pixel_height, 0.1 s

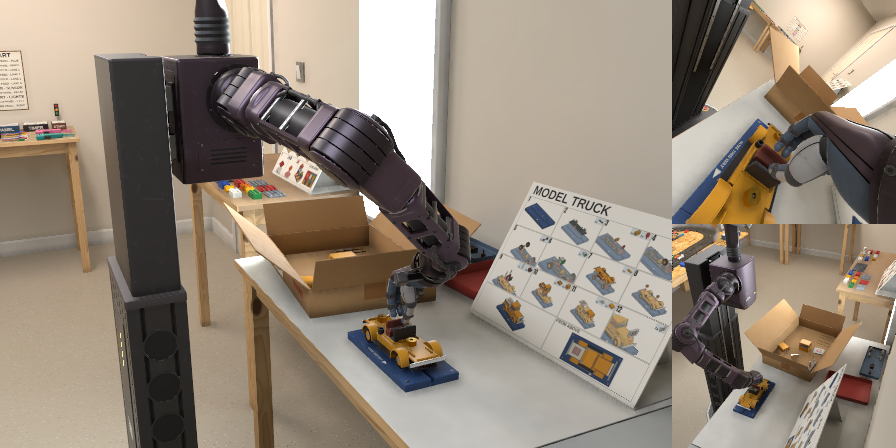R 110 489 1104, -6 99 14, -40 -15 90, 16, tips 13 25 105, 20 53 105, 5 54 105, -8 34 55, -18 33 50. Base. Camera 575, 0 28 96, 100 1 0

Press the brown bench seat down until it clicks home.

R400316081499500499501t500500500i500500500m500500500r500500500l500500500 B500500500
